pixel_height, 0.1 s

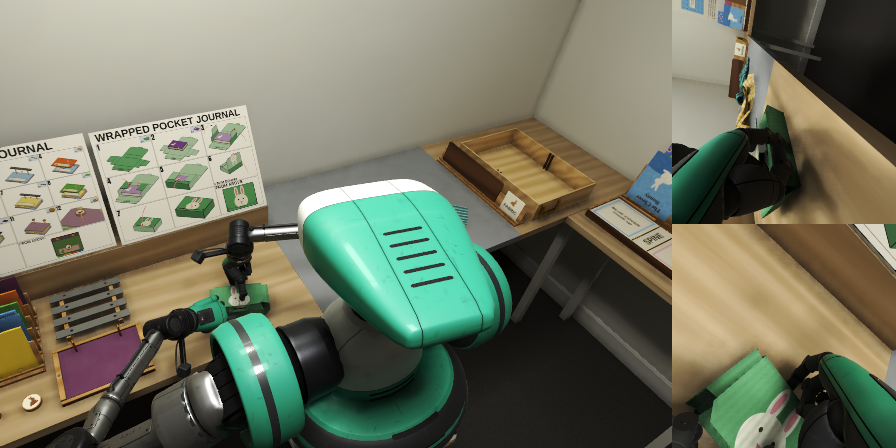R -164 1028 836, 23 91 -34, -42 41 81, 41, tips 15 8 118, 15 86 118, 6 44 74, -10 40 66, -21 39 59. L -217 1042 752, -17 79 58, -92 8 -38, 0, tips 32 -78 95, 29 -109 122, 5 -40 64, -10 -38 59, -22 -38 54. Base. Camera 1066, 7 67 74, 100 -10 0

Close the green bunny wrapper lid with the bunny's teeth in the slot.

R237292036505500501499t500500500i499499500m500500500r500500500l500500500 L212319024500500500500t500500500i499501500m500500500r500500500l500500500 B500500500
